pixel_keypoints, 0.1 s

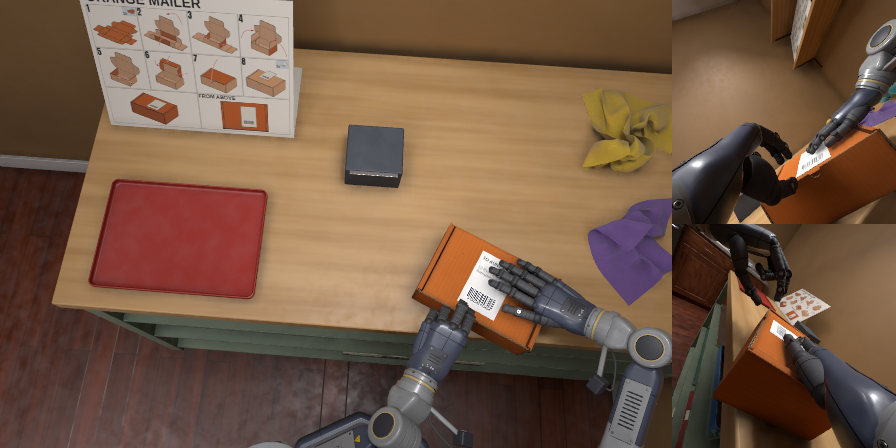R 369 167 1066, -32 10 94, -75 -63 -19, 30, tips 55 104 74, 27 143 96, 4 154 101, -18 146 97, -39 123 85. L 222 171 973, 38 -40 83, -32 79 53, 25, tips 15 -26 125, 24 -66 126, 6 -66 125, -10 -40 66, -21 -39 59. Base. Camera 1941, 1 -35 -94

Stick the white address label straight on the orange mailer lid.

R726627503691634502676614504i499498502m499496504r500495505l500500500 L606699499614651498624628501t500498500i500500500m500500500r500500500l499500500 B500500500
